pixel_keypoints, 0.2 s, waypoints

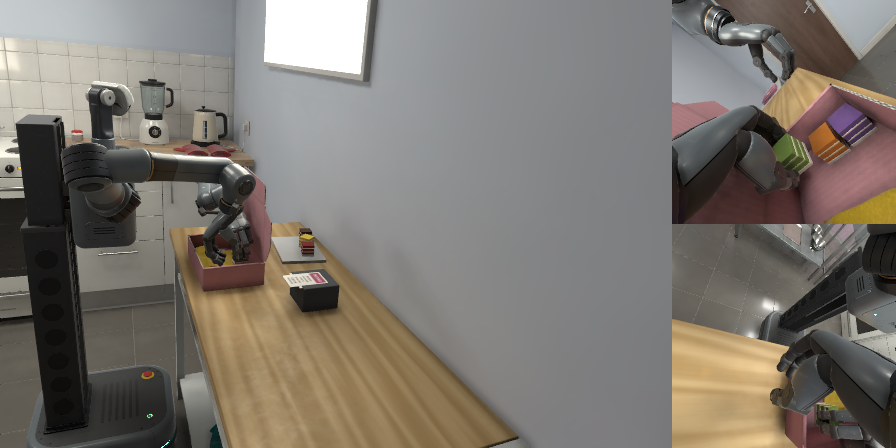R -298 93 1313, 29 88 37, -96 24 17, 26, tips 17 25 123, 25 68 124, 6 68 124, -15 69 121. L -298 93 1507, 22 97 13, -40 -3 92, 39, tips 16 -18 123, 26 -73 125, 6 -74 124, -13 -41 61. Base. Camera 1478, 9 -94 -32

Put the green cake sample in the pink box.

R375491500398547501385552500t500500500i500500500m500499500r500500500 L398503505405556500408558509t500497500i500502500m500500499r500501501 B500500500
